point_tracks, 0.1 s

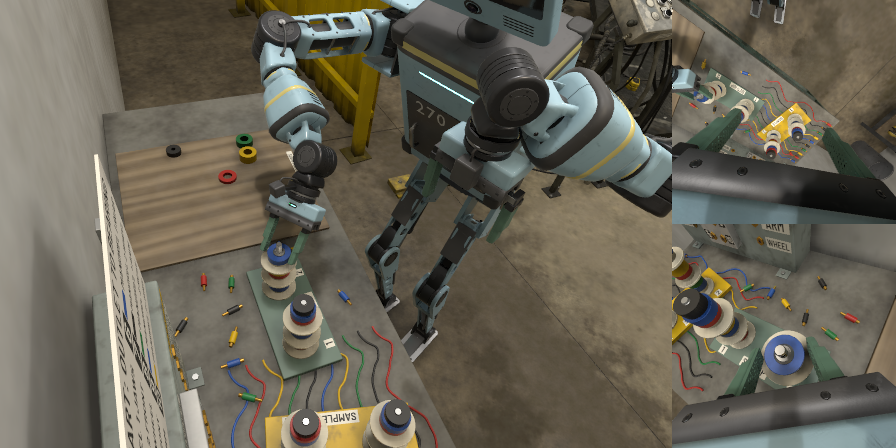R -120 59 1006, -38 91 16, -87 -41 27, 59. L 186 -21 713, -9 67 74, 69 58 -44, 110. Base. Camera 1755, 9 -67 -74
0: (298.7, 198.3, 0.987)
1: (294.0, 258.8, 0.995)
2: (262.4, 243.0, 1.017)
10: (485.9, 145.8, 0.624)
11: (496.5, 234.7, 0.684)
12: (426.2, 185.6, 0.741)
base: (0.000, 0.000, 0.000)

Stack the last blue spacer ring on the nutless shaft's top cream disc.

0: (298.5, 198.1, 0.986)
1: (294.7, 259.2, 0.994)
2: (261.2, 242.2, 1.017)
10: (486.0, 145.6, 0.624)
11: (496.6, 234.6, 0.684)
12: (426.2, 185.4, 0.741)
